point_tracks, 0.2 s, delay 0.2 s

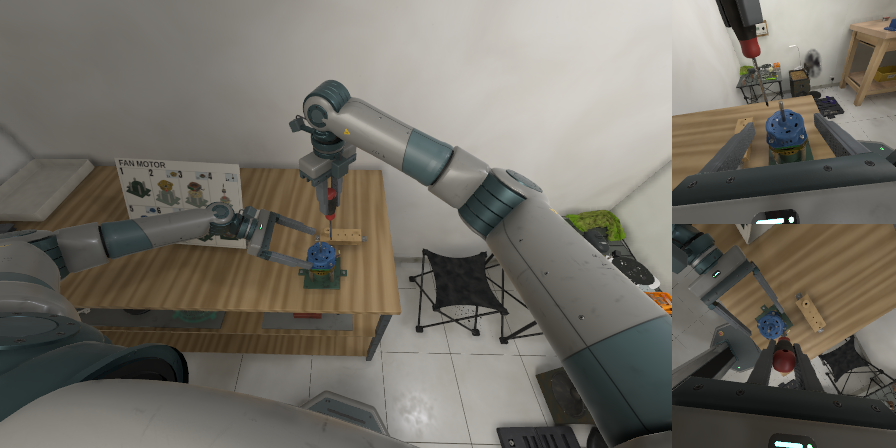R -16 -49 670, 0 63 78, 71 -55 45, 31. L -78 69 769, 88 32 34, -3 77 -64, 110. Base. Head 16 51. Camera 1643, 0 -63 -78
0: (328.0, 166.8, 0.577)
1: (321.7, 209.2, 0.659)
2: (336.0, 199.0, 0.682)
10: (269.0, 234.1, 0.727)
11: (306.2, 265.7, 0.728)
12: (310.5, 229.2, 0.810)
base: (0.000, 0.000, 0.000)
head: (0.283, 0.883)

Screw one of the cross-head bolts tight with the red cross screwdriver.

0: (328.2, 167.0, 0.577)
1: (326.2, 206.2, 0.666)
2: (331.8, 202.1, 0.675)
10: (270.5, 235.4, 0.730)
11: (307.6, 266.9, 0.731)
12: (311.6, 230.3, 0.813)
head: (0.285, 0.883)
